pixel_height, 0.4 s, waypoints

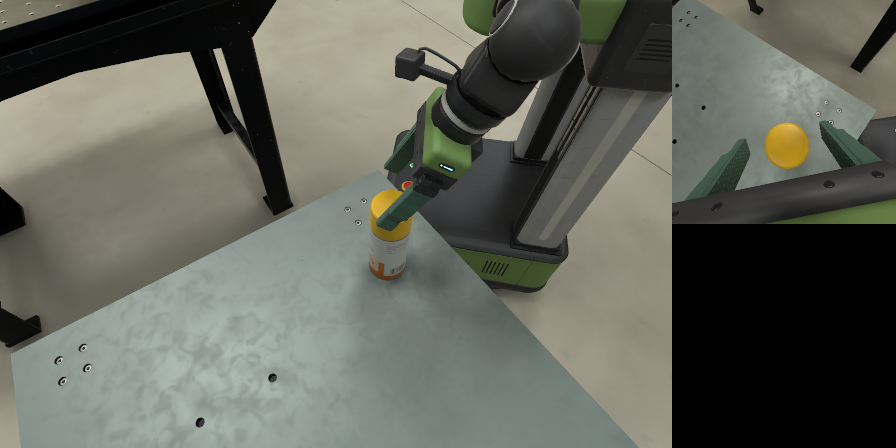R 54 432 358, -43 90 8, 17 -1 99, 92. Camera 639, -5 82 58, 100 6 0

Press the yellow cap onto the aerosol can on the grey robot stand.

R392169250500500497500
